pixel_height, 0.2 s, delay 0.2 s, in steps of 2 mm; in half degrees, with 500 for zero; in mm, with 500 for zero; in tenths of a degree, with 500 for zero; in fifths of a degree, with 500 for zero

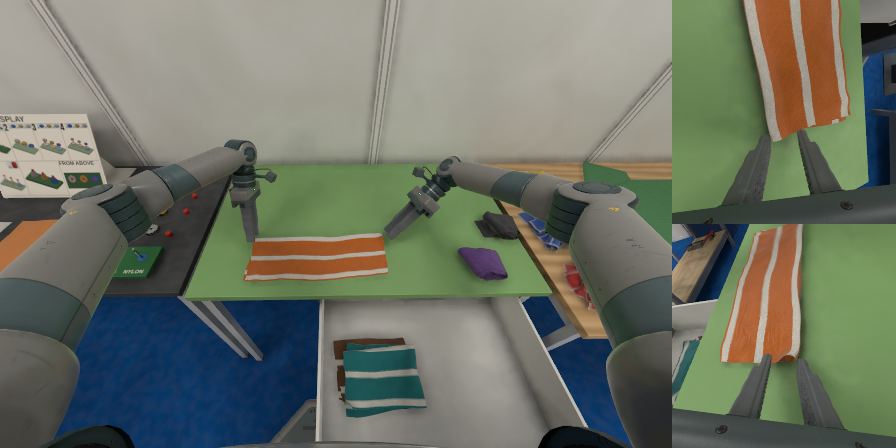R 178 628 525, -64 71 -29, -1 38 93, 34. L -270 626 510, -1 92 -40, 0 -40 -92, 37. Base. Head 0 48. Camera 1466, 0 75 67, 100 0 0

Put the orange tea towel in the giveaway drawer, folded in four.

R392225435511505480507 L251226435520511497503 B500500500
